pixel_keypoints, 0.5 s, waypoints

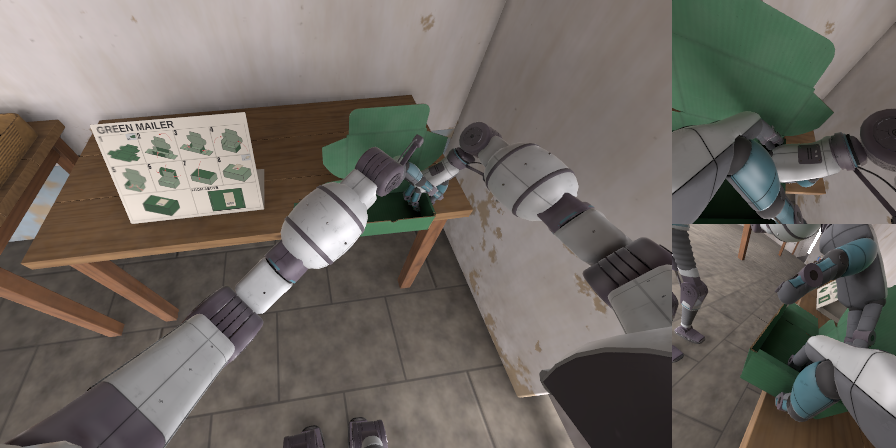R 284 -64 918, 5 57 82, -99 10 -1, 5, tips 22 50 152, 31 75 154, 6 76 152. L 252 -117 812, 80 34 49, 27 53 -80, 119, tips 21 14 152, 30 -129 154, 6 -130 154. Base. Camera 744, 0 -57 -82

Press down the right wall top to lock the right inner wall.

R593430501587469500583470501t501508497i500492498m500498499 L570411515612453518585424515t500500501i501499500m500500500 B500500500
